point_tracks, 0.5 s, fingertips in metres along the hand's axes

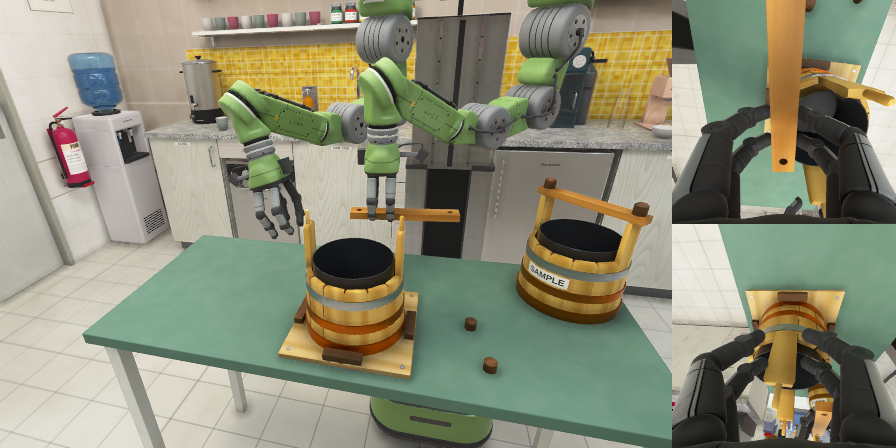R -103 4 791, 30 93 22, 26 -30 92, 40, tips 19 -28 146, 18 28 147, -18 28 146, -18 -28 146. L 97 -27 803, 5 90 43, -17 43 -89, 23, tips 18 19 146, 18 -20 146, -18 -20 146, -18 20 146. Base. Camera 1370, -4 -90 -43
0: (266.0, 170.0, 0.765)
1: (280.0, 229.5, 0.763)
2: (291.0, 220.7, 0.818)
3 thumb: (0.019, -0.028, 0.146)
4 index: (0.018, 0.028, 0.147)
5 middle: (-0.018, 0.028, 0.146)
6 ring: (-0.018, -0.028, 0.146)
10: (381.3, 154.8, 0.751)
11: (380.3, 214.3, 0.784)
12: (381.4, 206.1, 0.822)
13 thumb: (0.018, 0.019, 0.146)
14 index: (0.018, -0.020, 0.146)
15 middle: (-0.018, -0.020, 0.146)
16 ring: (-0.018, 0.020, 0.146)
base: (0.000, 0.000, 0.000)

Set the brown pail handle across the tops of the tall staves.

0: (265.9, 170.0, 0.765)
1: (280.1, 229.5, 0.764)
2: (291.0, 220.7, 0.818)
3 thumb: (0.019, -0.027, 0.146)
10: (363.6, 130.8, 0.697)
11: (362.5, 194.5, 0.736)
12: (365.1, 189.4, 0.761)
13 thumb: (0.018, 0.001, 0.139)
14 index: (0.018, 0.006, 0.135)
15 middle: (-0.018, 0.005, 0.135)
16 ring: (-0.018, -0.004, 0.136)
